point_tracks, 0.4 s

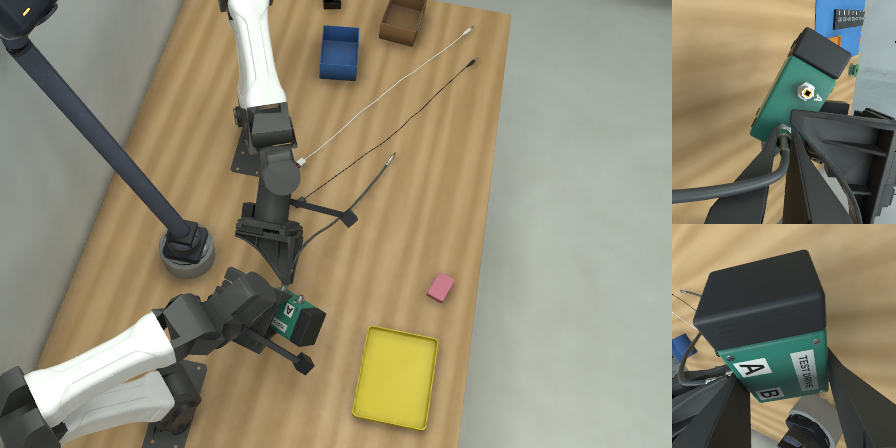R -92 148 1301, 24 -11 96, -37 91 20, 60. L -80 89 1309, -14 98 12, -31 8 -95, 12. Camera 2168, 4 -48 -88
0: (255.4, 329.6, 1.185)
1: (288.1, 290.5, 1.293)
2: (271.2, 333.0, 1.309)
10: (296.7, 205.6, 1.294)
11: (283.9, 277.6, 1.293)
12: (290.8, 274.9, 1.324)

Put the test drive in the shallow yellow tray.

0: (255.5, 329.2, 1.185)
1: (286.9, 292.4, 1.294)
2: (272.2, 329.5, 1.308)
10: (296.1, 204.7, 1.292)
11: (285.2, 276.7, 1.296)
12: (289.2, 273.9, 1.322)
